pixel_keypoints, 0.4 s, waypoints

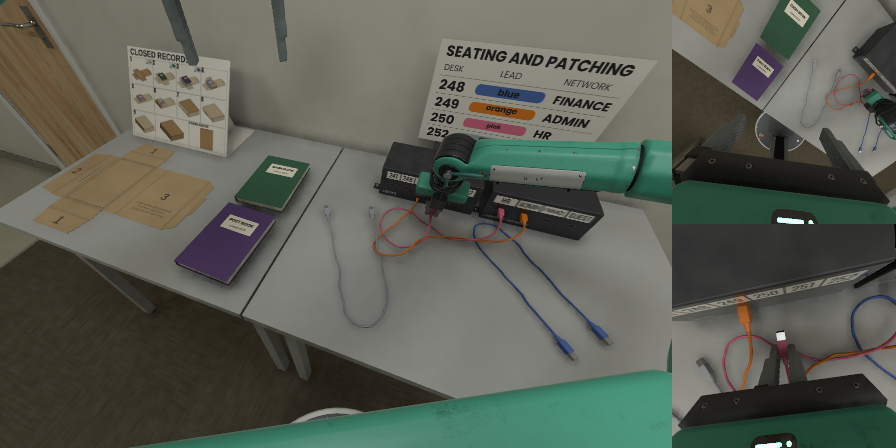R 254 -35 736, 9 46 88, 93 27 -24, 13. L -134 -234 380, 0 66 75, 99 -9 8, 110. Base. Camera 582, 0 -66 -75

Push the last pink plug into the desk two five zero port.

R606430530591468524599471528 L371098500449239500352245500 B500500500
